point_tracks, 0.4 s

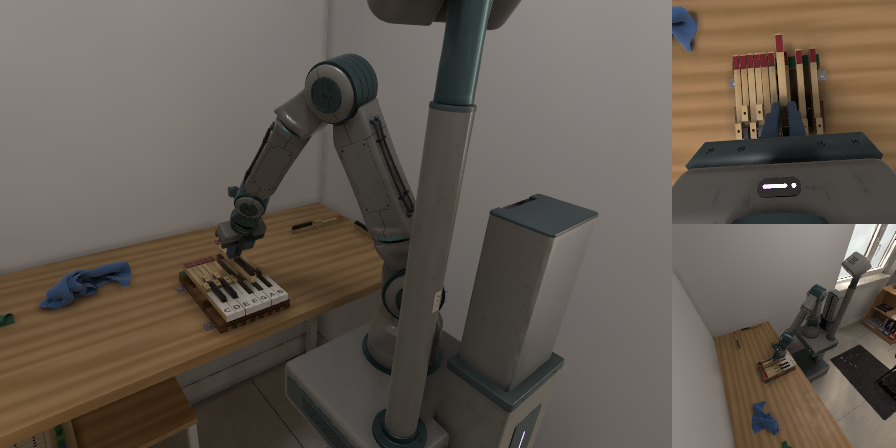R -266 74 1096, -36 59 72, 79 -22 58, 11. Base. Camera 649, 5 -91 -41
0: (242.4, 224.1, 1.009)
1: (227.3, 252.8, 1.087)
2: (238.4, 249.7, 1.105)
base: (0.000, 0.000, 0.000)

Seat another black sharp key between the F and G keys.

0: (240.0, 227.2, 1.007)
1: (227.0, 255.2, 1.087)
2: (234.1, 253.2, 1.099)
